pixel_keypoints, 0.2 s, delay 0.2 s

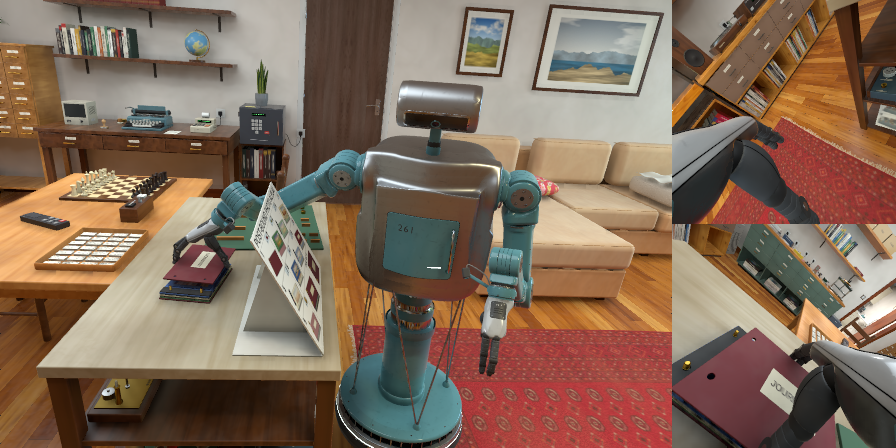R -373 112 1170, -6 93 36, -99 -8 6, 96, tips 15 -26 115, 21 119 116, 4 118 118. L 359 307 1020, -2 86 50, 27 -48 83, 96, tips 15 12 123, 21 -106 124, 4 -106 125. Base. Camera 1388, 6 -93 -36

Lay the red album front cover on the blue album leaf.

R360507480t500505502i500495502m500497501
